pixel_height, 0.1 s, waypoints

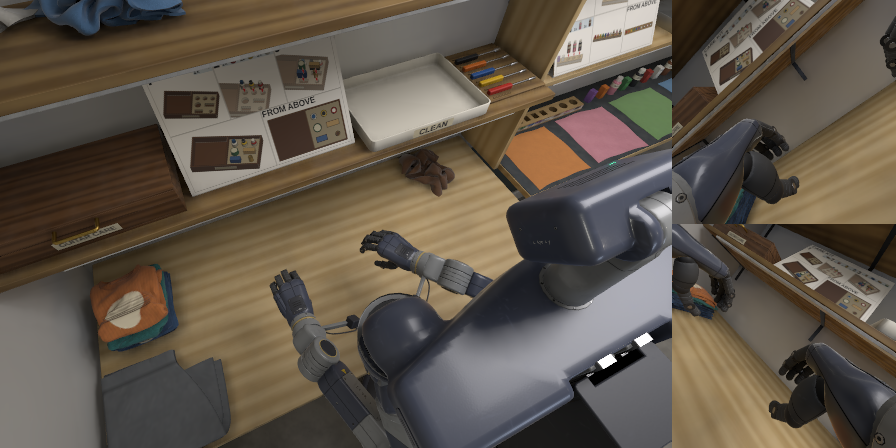R 85 870 466, -46 82 34, -67 -57 48, 40, tips 15 19 124, 21 74 126, 4 74 125, -13 75 122, -27 76 109. L -120 869 372, -24 81 53, 34 58 -74, 40, tips 15 -20 124, 21 -75 125, 4 -74 125, -13 -75 122, -28 -77 109. Base. Camera 1063, -1 84 55, 100 1 0

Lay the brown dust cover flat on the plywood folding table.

R370255194500500500499t500500500i500500500m500500500r500500500l500500500 L293288194500500500500t500500500r500500500l499501500 B493420499
